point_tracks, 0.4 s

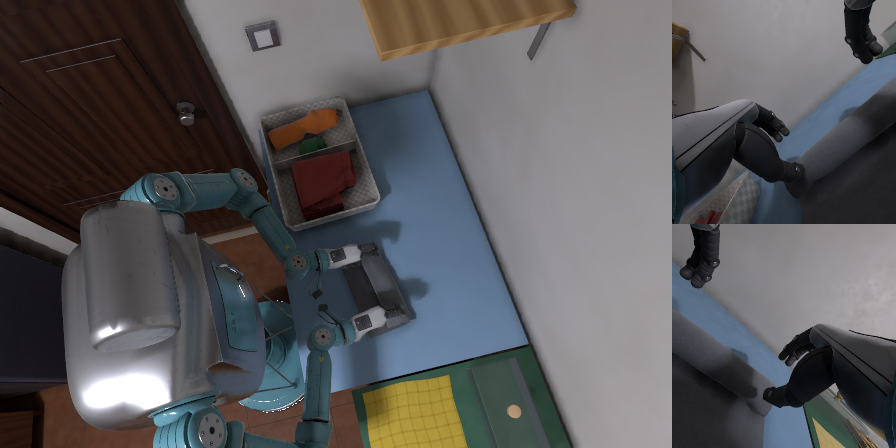R 150 257 1142, 60 11 79, 73 -47 -49, 50, tips 15 15 124, 21 79 125, 4 79 126. L 90 102 1209, 60 12 79, -73 48 49, 50, tips 15 -15 125, 21 -79 126, 4 -80 126. Base. Camera 2044, -7 -37 -93
0: (364.8, 316.6, 1.047)
1: (378.3, 318.1, 1.159)
2: (397.9, 309.2, 1.125)
3: (0.015, 0.015, 0.124)
4: (0.021, 0.079, 0.125)
5: (0.004, 0.079, 0.126)
10: (341.5, 255.0, 1.113)
11: (356.1, 262.1, 1.225)
12: (374.0, 252.0, 1.192)
13: (0.015, -0.015, 0.125)
14: (0.021, -0.079, 0.126)
15: (0.004, -0.080, 0.126)
base: (0.000, 0.000, 0.000)

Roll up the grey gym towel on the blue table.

0: (379.7, 310.0, 1.028)
1: (381.3, 316.2, 1.145)
2: (403.5, 307.2, 1.126)
10: (354.5, 248.1, 1.095)
11: (358.0, 260.0, 1.211)
12: (378.8, 250.5, 1.193)
14: (0.021, -0.080, 0.126)
